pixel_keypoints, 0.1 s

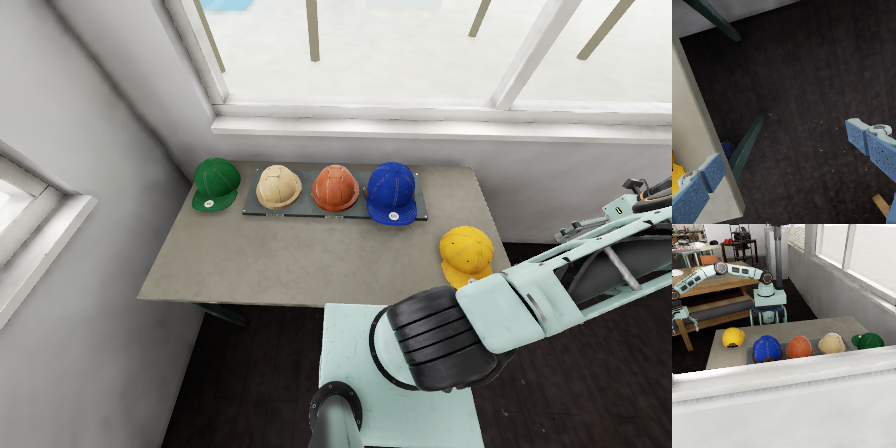R 754 49 686, 1 53 85, 100 3 -3, 138. Base. Camera 730, 0 -53 -85

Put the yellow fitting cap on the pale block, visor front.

R785490500 B500521500
